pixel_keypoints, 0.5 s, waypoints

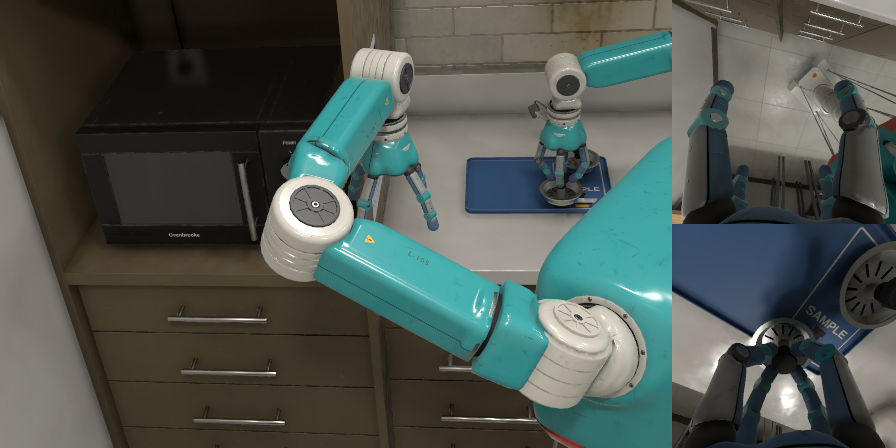R 438 -94 1820, 11 81 57, 95 9 -30, 24, tips 0 -18 124, 19 0 124, 0 19 124, -19 0 124. L 82 -24 1372, 9 82 57, 64 -49 59, 126, tips 0 73 123, 73 0 123, 0 -73 123, -73 0 123. Base. Camera 1073, -9 -82 -57

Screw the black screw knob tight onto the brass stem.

R725346500716427498729428501t500510495i485500492m500486492r513500493 L549367499 B500500499
